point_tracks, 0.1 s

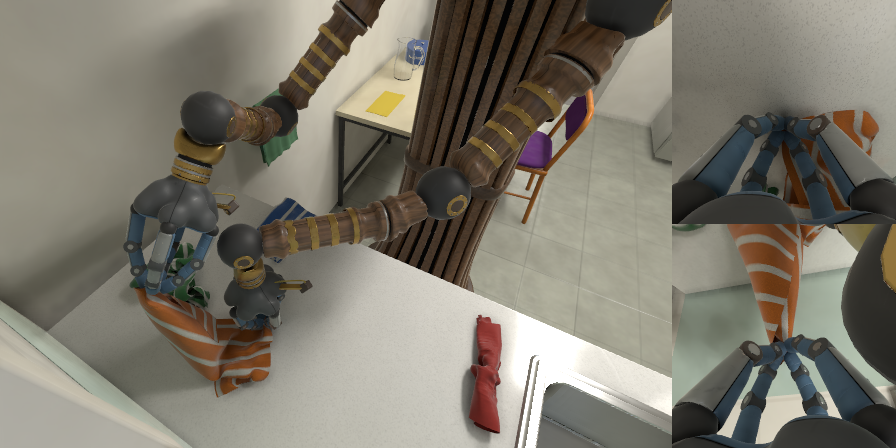R -301 94 570, -35 93 11, 24 21 -95, 2, tips 0 -8 178, 14 -1 180, 0 14 180, -14 -1 181. L -172 228 823, 0 67 75, 71 53 -47, 2, tips 0 10 179, 11 1 179, -1 -11 179, -14 -3 179. Camera 1701, 0 -67 -75
0: (177.4, 212.6, 0.556)
1: (157.7, 276.8, 0.580)
2: (154.3, 281.5, 0.560)
3: (0.000, -0.008, 0.178)
4: (0.014, -0.001, 0.180)
5: (0.000, 0.014, 0.180)
6: (-0.014, -0.001, 0.181)
10: (255.4, 291.5, 0.733)
11: (266.7, 320.0, 0.817)
12: (261.2, 314.1, 0.828)
13: (0.000, 0.010, 0.179)
14: (0.011, 0.001, 0.179)
15: (-0.001, -0.011, 0.179)
16: (-0.014, -0.003, 0.179)

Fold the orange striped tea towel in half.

0: (177.8, 212.3, 0.556)
1: (157.8, 276.7, 0.579)
2: (154.7, 281.1, 0.560)
3: (0.000, -0.004, 0.176)
4: (0.005, 0.000, 0.175)
5: (0.000, 0.005, 0.175)
6: (-0.002, 0.000, 0.175)
10: (260.1, 289.6, 0.725)
11: (271.0, 318.3, 0.810)
12: (265.9, 312.8, 0.820)
13: (0.000, -0.006, 0.169)
14: (-0.011, 0.000, 0.164)
15: (0.000, 0.012, 0.164)
16: (0.008, 0.000, 0.165)
